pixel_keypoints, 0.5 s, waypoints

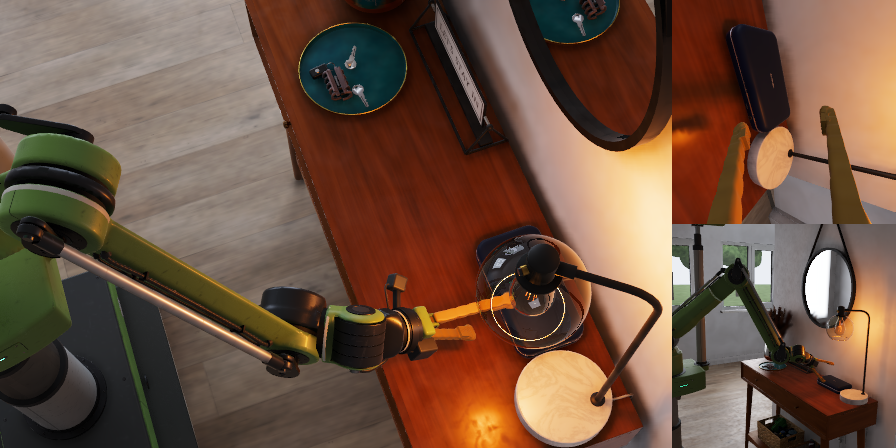R 240 148 1632, 82 -6 57, 46 -53 -71, 96. Camera 1697, -6 -41 -91

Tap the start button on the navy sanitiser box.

R609668525642681524685633526
